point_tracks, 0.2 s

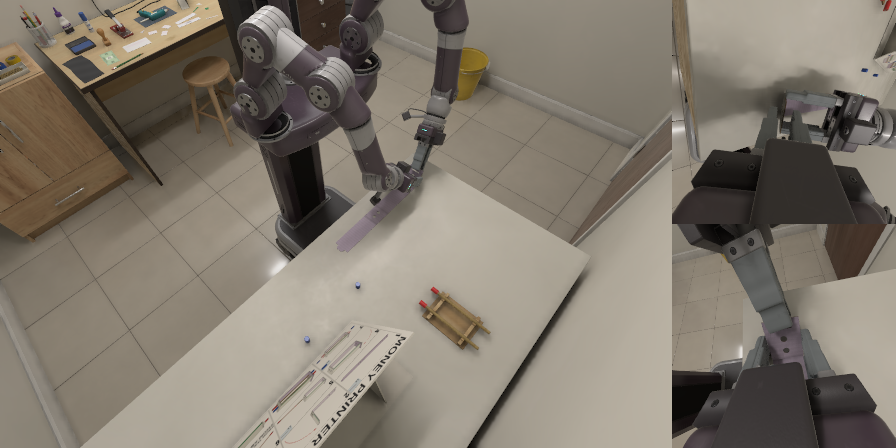R 237 -149 1078, 58 -14 81, 72 56 -42, 47. L 259 -184 1070, -26 91 33, -57 13 -81, 21. Base. Camera 863, -6 -55 -83
0: (393.3, 176.8, 0.981)
1: (401.5, 170.5, 1.092)
2: (418.7, 181.2, 1.064)
10: (431.1, 126.3, 1.031)
11: (415.0, 164.5, 1.054)
12: (419.8, 164.6, 1.087)
base: (0.000, 0.000, 0.000)

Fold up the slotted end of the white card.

0: (393.3, 176.8, 0.981)
1: (401.8, 170.7, 1.091)
2: (418.4, 181.0, 1.064)
10: (431.1, 126.3, 1.031)
11: (416.2, 164.5, 1.062)
12: (418.6, 164.6, 1.078)
